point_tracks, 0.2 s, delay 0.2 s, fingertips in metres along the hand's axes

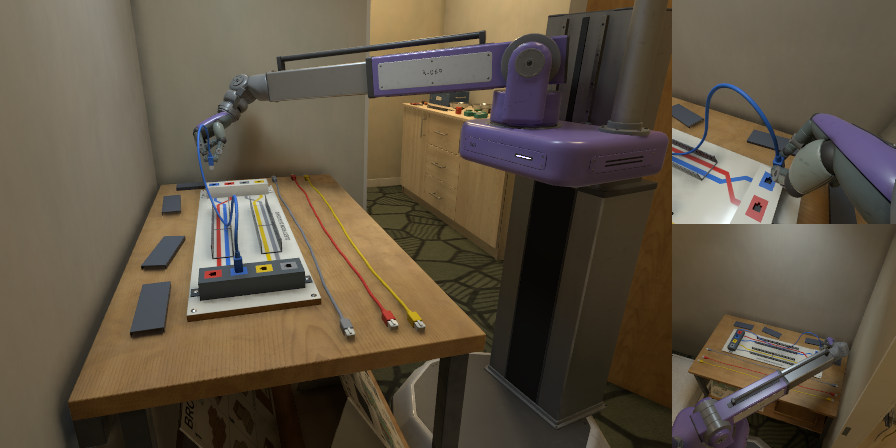R -335 -178 1200, 15 97 -17, -97 11 -23, 0, tips 16 37 122, 16 59 122, 7 32 70, -8 29 64, -17 30 56. Base. Camera 349, 0 -94 -35
0: (205.2, 114.7, 1.220)
1: (213.6, 156.3, 1.202)
2: (205.9, 156.9, 1.197)
3 thumb: (0.016, 0.037, 0.122)
4 index: (0.016, 0.059, 0.122)
5 middle: (0.007, 0.032, 0.070)
6 ring: (-0.008, 0.029, 0.064)
7 little: (-0.017, 0.030, 0.056)
base: (0.000, 0.000, 0.000)

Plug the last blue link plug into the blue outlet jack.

0: (206.9, 129.8, 1.236)
1: (215.3, 168.2, 1.200)
2: (207.6, 168.9, 1.196)
3 thumb: (0.019, 0.056, 0.114)
4 index: (0.019, 0.041, 0.116)
6 ring: (-0.008, 0.029, 0.063)
7 little: (-0.016, 0.031, 0.058)
